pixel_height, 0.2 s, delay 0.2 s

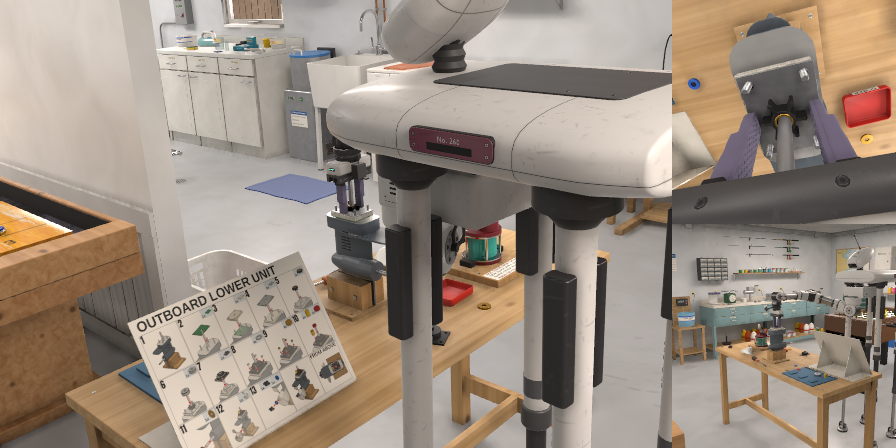R -4 587 1799, 0 100 0, 71 0 70, 47. Base. Camera 858, -2 33 94, 100 7 0

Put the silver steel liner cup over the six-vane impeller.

R350196293500500500506 B500500500
